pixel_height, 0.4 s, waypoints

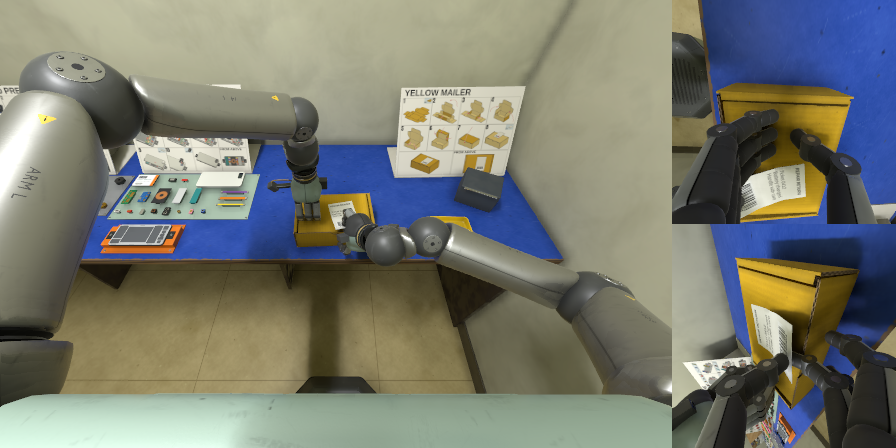R 27 547 422, -29 64 71, 16 77 -62, 0, tips 0 -3 141, 23 54 147, 0 10 147, -23 54 146. L -77 552 480, -1 100 10, -3 -10 99, 13, tips 0 16 145, 23 -15 146, 0 -15 147, -23 -15 147. Base. Head 0 52. Camera 642, 0 79 61, 100 0 0

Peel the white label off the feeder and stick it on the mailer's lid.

R345224095t500506498i500506500m500494498r500504500 L309210087500500500501i500500500m500499501r500499501 B500500500
